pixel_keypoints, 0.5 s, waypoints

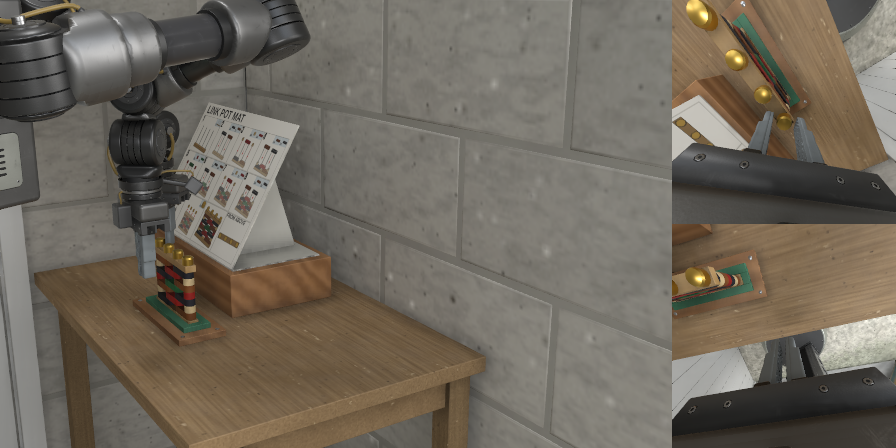R -307 73 1364, 1 96 26, 54 22 -82, 7. L -334 26 1595, 1 97 26, -97 -6 25, 30. Camera 589, -1 -96 -26

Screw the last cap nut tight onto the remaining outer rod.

R306458500308562501315570499 L320427500313523485335515515
